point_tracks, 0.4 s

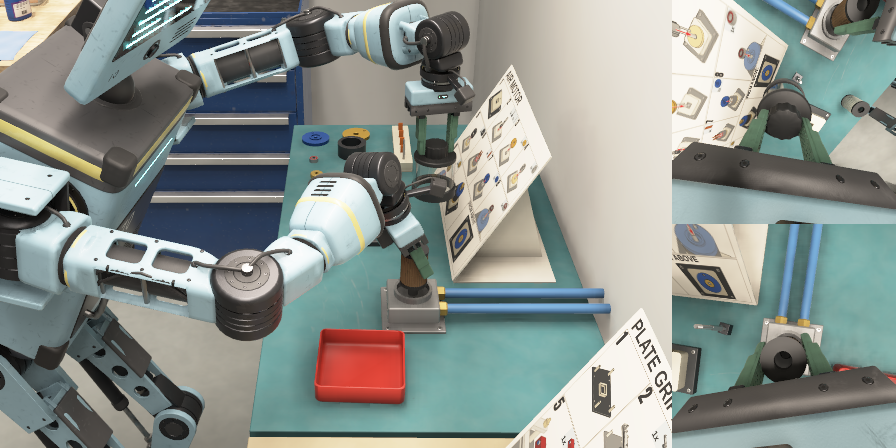R 143 65 1431, 41 69 60, 32 51 -80, 47. L 181 -143 1517, 1 84 53, -98 11 -15, 43. Base. Camera 925, -1 -85 -53
0: (392.3, 212.0, 1.359)
1: (410.3, 250.3, 1.458)
2: (426.0, 271.3, 1.404)
10: (438.3, 83.1, 1.453)
11: (417.9, 146.3, 1.512)
12: (451.2, 143.1, 1.522)
base: (0.000, 0.000, 0.000)

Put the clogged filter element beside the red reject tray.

0: (379.0, 200.5, 1.302)
1: (400.9, 243.1, 1.396)
2: (412.7, 262.7, 1.348)
10: (438.2, 82.8, 1.452)
11: (421.2, 145.7, 1.513)
12: (447.6, 143.1, 1.520)
